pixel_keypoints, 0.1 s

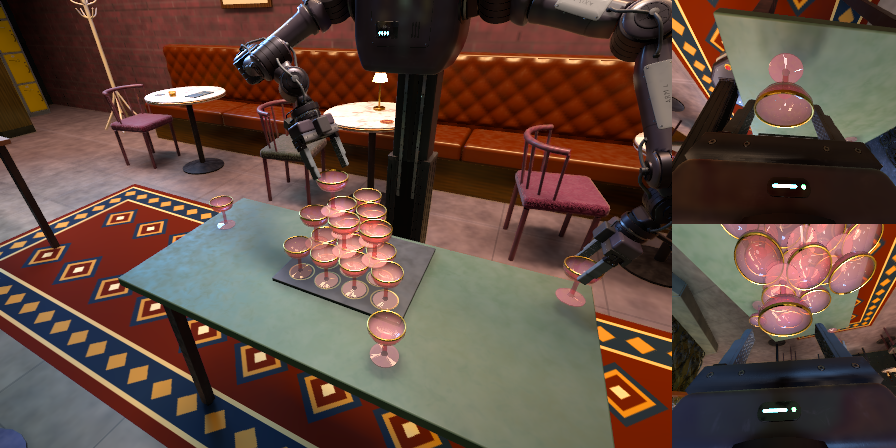R -14 -135 834, 41 90 14, 68 -40 61, 88. L 579 101 809, -34 68 65, -46 48 -75, 79. Base. Camera 1399, -2 -85 -53

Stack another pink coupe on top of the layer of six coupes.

R462330510464411508498390513 L793481471748553476744520470 B500500500
